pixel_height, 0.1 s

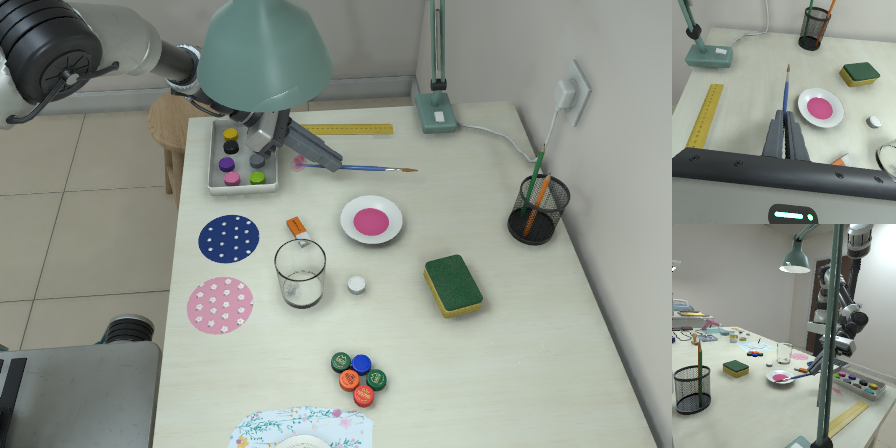R -3 757 747, 77 64 -7, -9 -1 -100, 5. Camera 824, 0 78 62, 100 0 0

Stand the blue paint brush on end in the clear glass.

R325161072492496502495
